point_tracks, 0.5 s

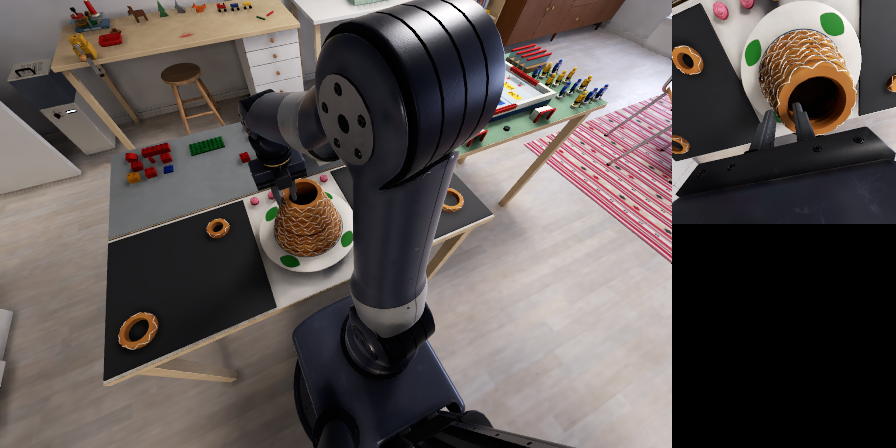R -123 -66 637, 1 55 84, 92 -34 21, 27. Base. Camera 694, 0 -54 -84
0: (275.1, 159.3, 0.536)
1: (275.8, 199.2, 0.632)
2: (293.9, 193.1, 0.642)
base: (0.000, 0.000, 0.000)

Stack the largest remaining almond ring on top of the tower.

0: (310.7, 143.9, 0.527)
1: (298.4, 189.1, 0.619)
2: (331.0, 178.3, 0.637)
